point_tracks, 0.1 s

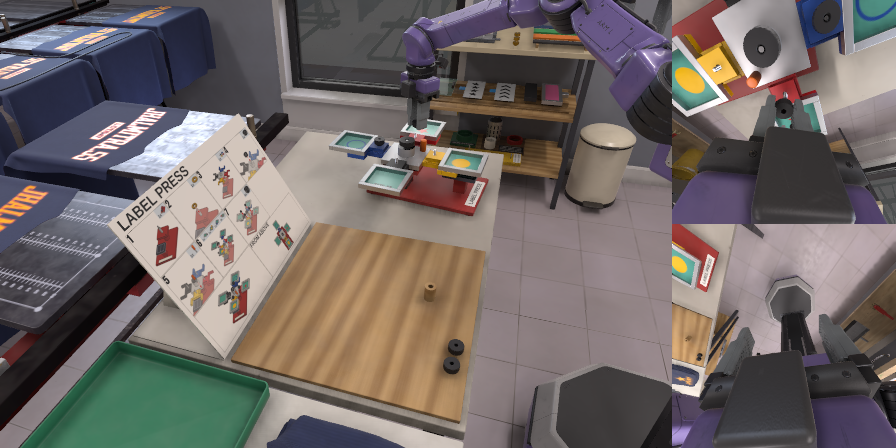R 627 -400 1023, 4 81 59, 93 -24 27, 94. L 210 -263 1275, 4 81 58, -54 -47 70, 25. Base. Camera 693, -4 -81 -59
0: (657.9, -35.0, 0.952)
1: (616.1, 33.3, 1.007)
2: (658.6, 26.0, 1.038)
10: (419.1, 75.3, 1.205)
11: (410.7, 118.3, 1.290)
12: (422.1, 124.0, 1.259)
base: (0.000, 0.000, 0.000)

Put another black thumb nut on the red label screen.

0: (658.1, -35.1, 0.951)
1: (616.3, 33.3, 1.007)
2: (658.9, 26.0, 1.037)
10: (418.3, 78.0, 1.209)
11: (412.9, 122.1, 1.286)
12: (418.1, 124.8, 1.272)
